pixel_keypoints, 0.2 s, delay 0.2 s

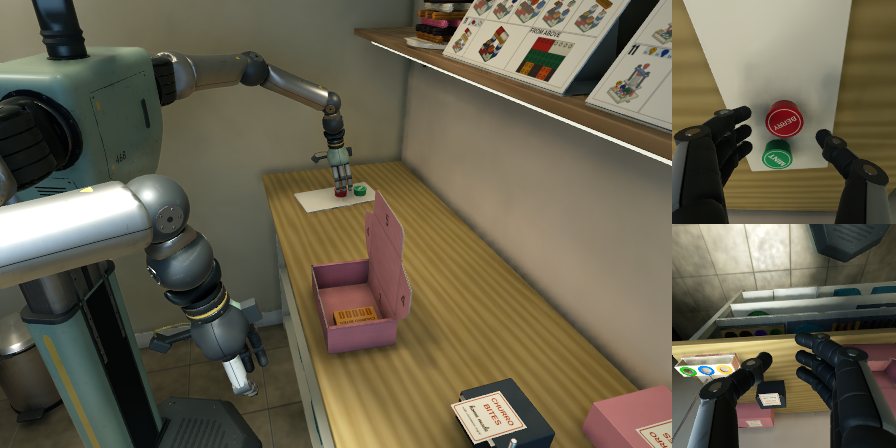R -132 229 648, 24 80 55, -27 -49 83, 26, tips 0 -23 145, 23 21 147, 0 21 147, -23 21 146. L 19 -155 1601, 13 84 52, -20 -50 84, 75, tips 0 47 145, 23 -45 147, 0 -46 147, -23 -45 146. Base. Camera 730, 0 -86 -50

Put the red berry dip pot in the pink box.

R383644500415743498411704503t500500500i500499500m500499500r500500500 L501403508503441500507452516t500486500i500519500m500518500r500518500 B500500500
